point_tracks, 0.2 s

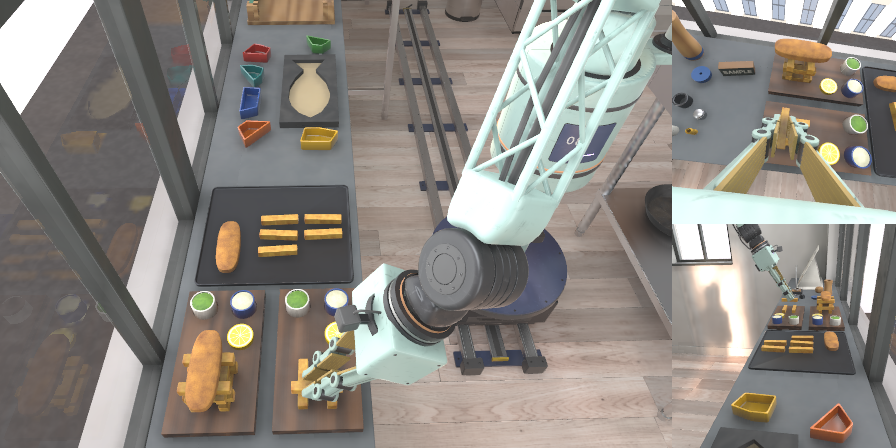R -27 239 721, -51 57 65, -3 -76 64, 15. Camera 793, 1 -64 -76
0: (359.9, 349.2, 0.643)
1: (317.2, 391.5, 0.710)
2: (317.1, 369.2, 0.732)

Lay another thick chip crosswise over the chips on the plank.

0: (359.1, 354.6, 0.654)
1: (317.2, 395.3, 0.722)
2: (317.1, 374.2, 0.743)
